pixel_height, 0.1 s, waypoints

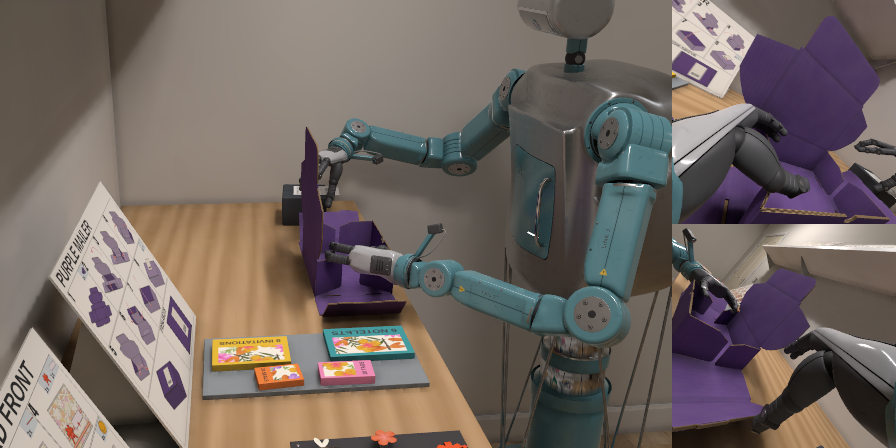R -31 523 1747, -28 83 -48, -42 -55 -72, 96, tips 15 -12 123, 21 106 124, 4 107 125. L 46 548 1454, -31 17 93, 95 13 29, 71, tips 15 -3 124, 21 -90 125, 4 -90 125. Base. Camera 627, 1 32 95, 100 -2 0

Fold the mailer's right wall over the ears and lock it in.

R320219054489492505500t500500500i500500500m500500500 L351253069500500499498t497500500i500501500m497501500 B500500500
